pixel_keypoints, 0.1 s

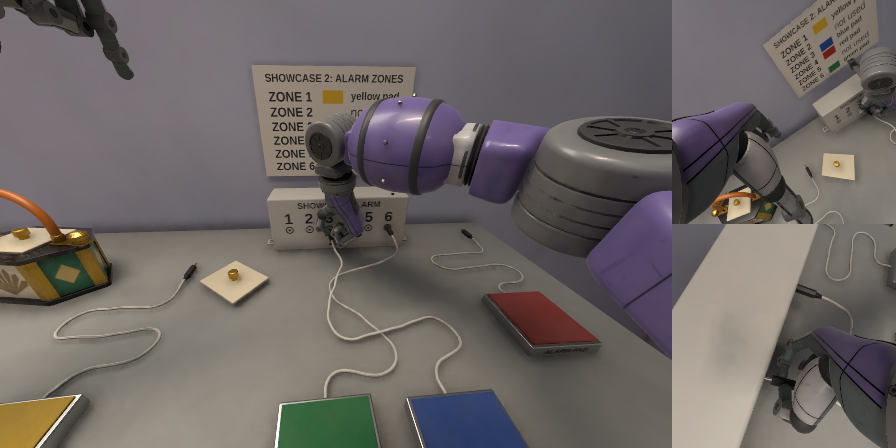R -17 33 495, -53 62 58, 83 51 22, 0, tips 17 36 106, 25 56 109, 6 45 64, -10 43 57. L -229 -146 193, 0 90 44, 5 44 -89, 71, tips 15 12 123, 15 -104 124, 6 -43 75, -10 -40 66. Base. Head -3 26. Camera 294, 0 -90 -45

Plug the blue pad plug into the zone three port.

R521463512485513510495521512t504517490i497482486m500500499r500500499 L140063503165222489281262510t500500500i500498500m500500500r500500500 B500500500
